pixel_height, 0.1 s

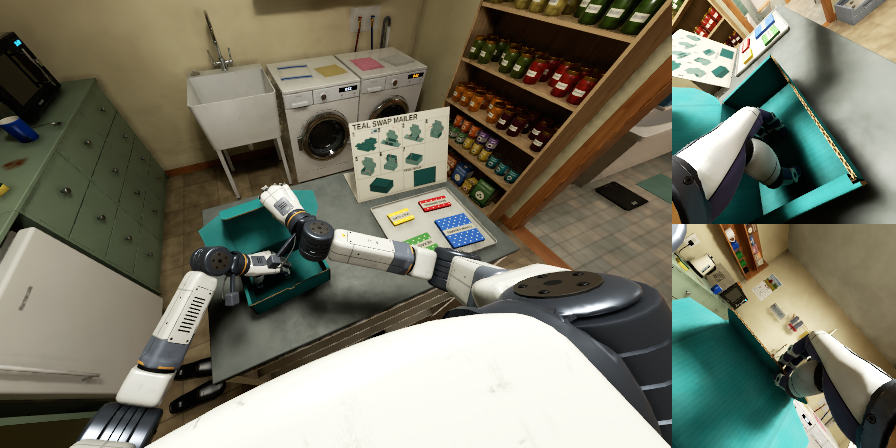R -185 466 434, -36 63 69, -57 -73 38, 2, tips 18 39 124, 22 60 127, 5 54 124, -12 48 120, -28 52 109. L -193 666 286, 0 100 1, -90 1 -44, 56, tips 15 -12 124, 21 -83 125, 4 -83 125, -12 -83 122, -27 -86 109. Base. Head -23 53. Camera 683, 0 79 61, 100 0 0

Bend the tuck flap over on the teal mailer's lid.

R270201214499500499529t498484500i500517498m500517500r499519501l500518500 L274281006499500500497t500496500i500498500m500500501r500500500l499500500 B500500500 E499500
